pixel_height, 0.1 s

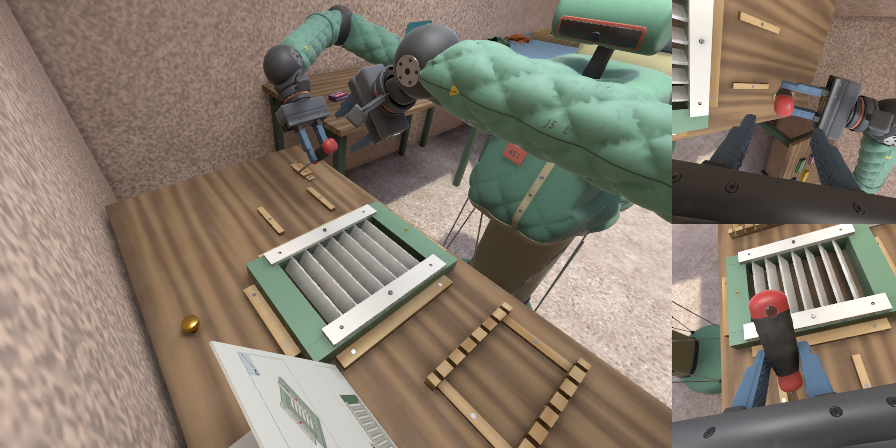R -28 351 636, 41 75 -52, -79 0 -61, 31. L 33 253 556, -43 71 56, -43 -71 56, 60. Camera 532, 2 67 75, 100 -3 0

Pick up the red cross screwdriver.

R319153181500500500490 L349128280
